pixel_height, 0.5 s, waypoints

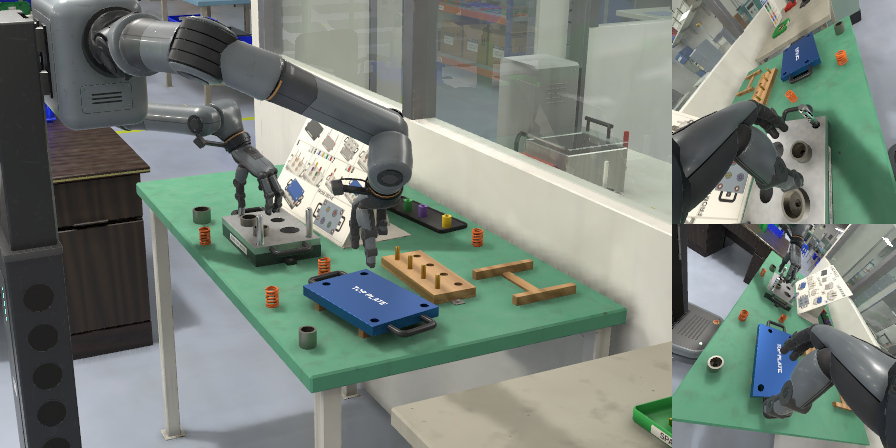R 51 635 1673, -1 100 0, -17 0 99, 75, tips 17 1 124, 28 92 125, 6 92 124, -13 40 66. L -188 713 2177, 0 100 -1, -85 1 53, 67, tips 16 -5 124, 27 -88 125, 6 -88 125, -13 -40 67. Base. Camera 828, 0 33 94, 100 1 0

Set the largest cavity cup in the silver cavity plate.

R365248194500500500501t500500500i500500500m500500500r500500499 L215170154500518500501t500500500i500500500m500500500r500500500 B500500500
